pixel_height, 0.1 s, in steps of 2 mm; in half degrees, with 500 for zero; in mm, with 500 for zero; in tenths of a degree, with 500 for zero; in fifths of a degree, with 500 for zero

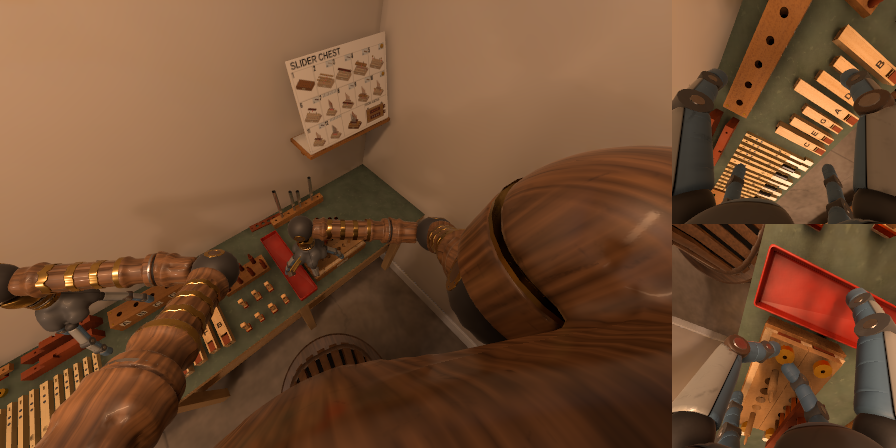R -90 876 382, 8 100 1, -27 1 96, 15, tips 0 -20 177, 117 0 177, -7 15 175, -116 0 177. L -705 734 153, 0 100 0, 91 0 42, 195, tips 0 110 179, 110 0 179, 0 -110 179, -110 0 179. Base. Head -25 56. Camera 1716, 0 83 55, 100 0 0

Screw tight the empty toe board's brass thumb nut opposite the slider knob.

R312263420501501502485t500528481i500500500m507466472r500500500 L108313490500500500500 B500500500 E501500
